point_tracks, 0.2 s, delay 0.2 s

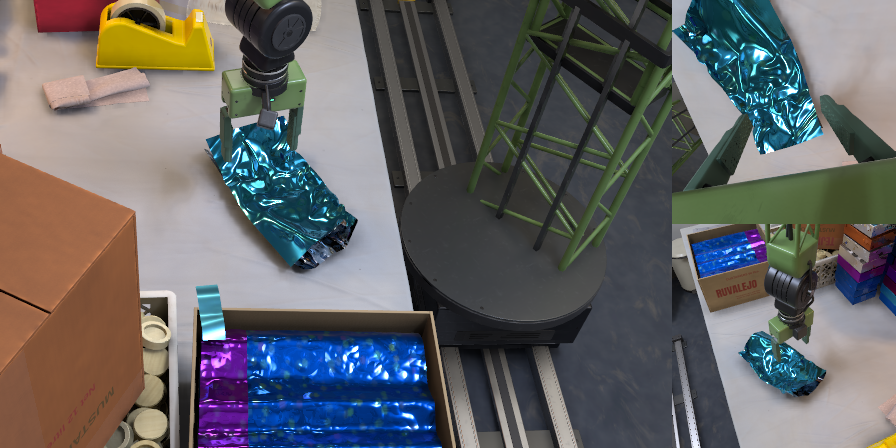R -115 -116 1386, -11 66 75, -93 20 -31, 92. Base. Camera 1821, 13 -66 -74
0: (262.9, 84.4, 1.297)
1: (293.8, 139.4, 1.404)
2: (222.8, 152.2, 1.369)
base: (0.000, 0.000, 0.000)

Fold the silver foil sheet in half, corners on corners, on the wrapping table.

0: (243.8, 75.5, 1.308)
1: (289.1, 119.6, 1.415)
2: (220.3, 143.5, 1.395)
